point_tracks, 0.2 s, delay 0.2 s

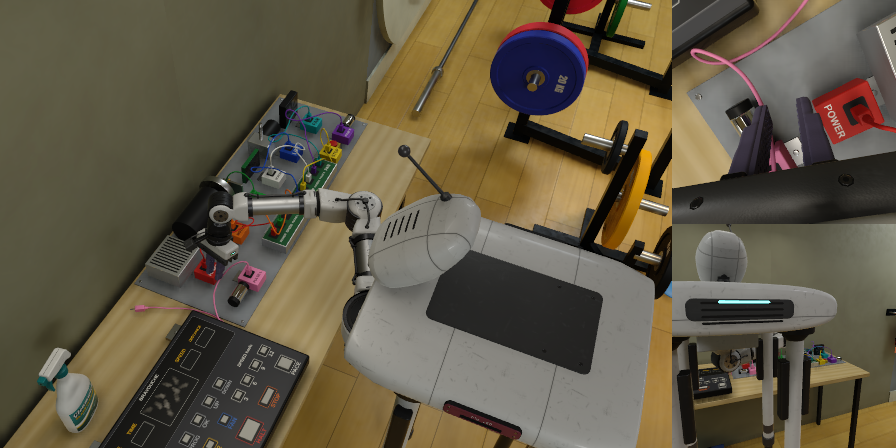R -332 132 1813, -18 78 60, -78 -49 39, 23. Base. Camera 2415, 4 -66 -75
0: (216.9, 237.8, 1.741)
1: (219.1, 275.4, 1.805)
2: (208.0, 267.3, 1.821)
base: (0.000, 0.000, 0.000)

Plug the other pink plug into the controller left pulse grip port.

0: (197.4, 245.8, 1.717)
1: (209.8, 274.9, 1.806)
2: (194.4, 272.8, 1.808)
